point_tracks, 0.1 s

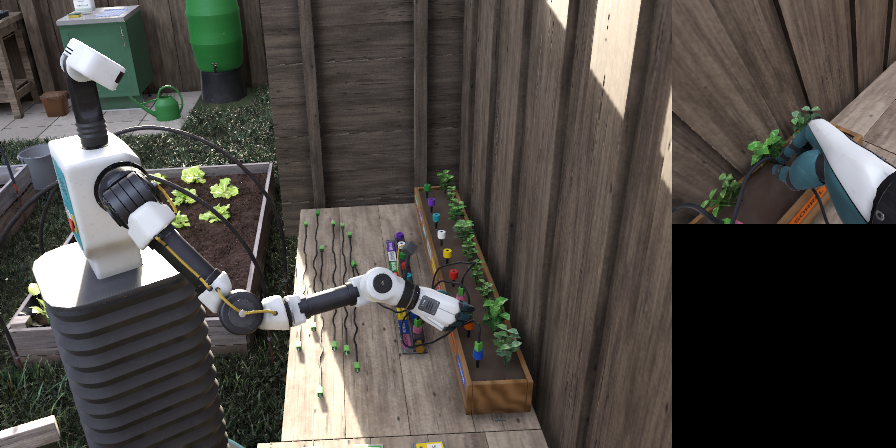R 301 193 1538, 71 19 68, 60 34 -73, 0, tips 17 37 125, 17 53 126, 6 44 68, -10 40 60, -21 40 55. Base. Camera 1066, -6 -88 -47
0: (434.6, 301.5, 1.457)
1: (463.4, 305.4, 1.546)
2: (469.9, 309.1, 1.531)
3: (0.017, 0.037, 0.125)
4: (0.017, 0.053, 0.126)
5: (0.006, 0.044, 0.068)
6: (-0.010, 0.040, 0.060)
7: (-0.021, 0.040, 0.055)
base: (0.000, 0.000, 0.000)

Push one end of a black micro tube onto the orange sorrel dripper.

0: (434.7, 305.5, 1.461)
1: (463.3, 309.6, 1.549)
2: (469.7, 313.4, 1.535)
3: (0.017, 0.060, 0.116)
4: (0.021, 0.031, 0.117)
5: (0.006, 0.044, 0.065)
6: (-0.010, 0.041, 0.058)
7: (-0.021, 0.040, 0.053)
